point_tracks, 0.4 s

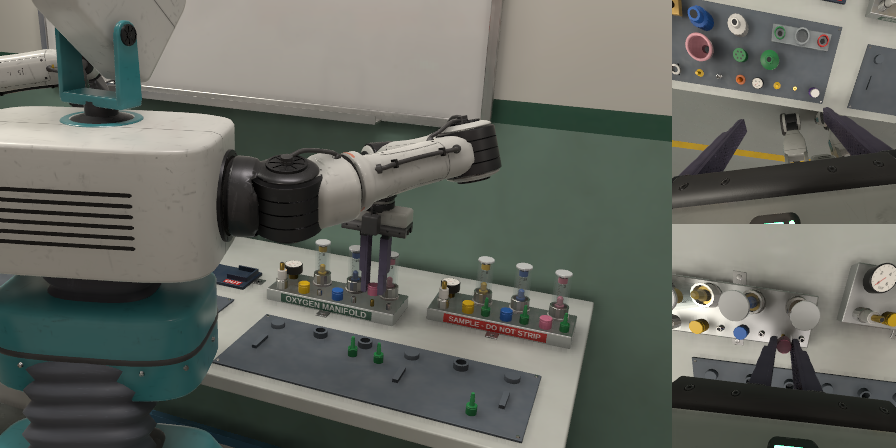R 74 122 1447, -3 94 34, 92 16 -36, 23. L -417 -26 1296, -3 94 34, 100 6 -8, 128. Base. Camera 1435, 3 -94 -34
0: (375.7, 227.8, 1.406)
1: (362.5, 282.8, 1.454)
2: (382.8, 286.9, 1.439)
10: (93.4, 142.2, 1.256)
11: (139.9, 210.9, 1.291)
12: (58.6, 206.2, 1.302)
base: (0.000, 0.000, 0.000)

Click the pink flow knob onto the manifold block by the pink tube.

0: (374.5, 231.6, 1.413)
1: (366.9, 287.4, 1.457)
2: (376.4, 289.3, 1.449)
10: (93.4, 142.1, 1.256)
11: (139.9, 210.8, 1.291)
12: (58.6, 206.2, 1.302)
